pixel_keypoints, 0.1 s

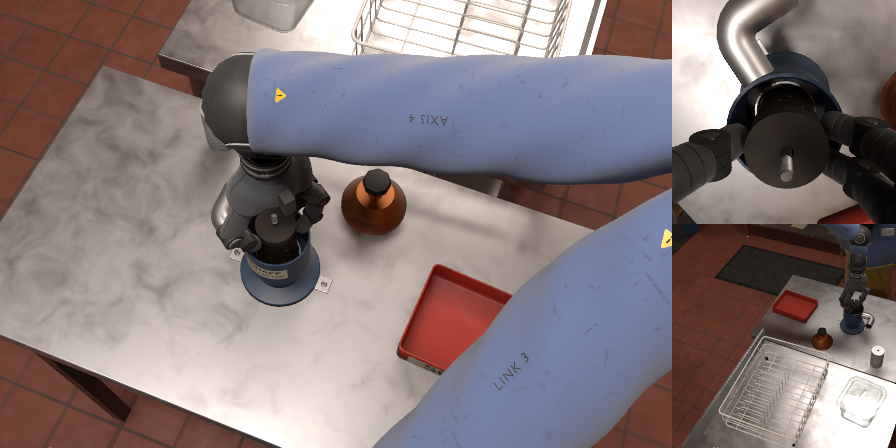R -84 5 1009, -2 45 89, 82 -50 27, 49, tips 0 -36 177, 15 35 178, -15 36 178. Camera 1918, 2 -44 -90

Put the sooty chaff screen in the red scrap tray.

R433440499422518501454489497t500511497i500493498m500492497
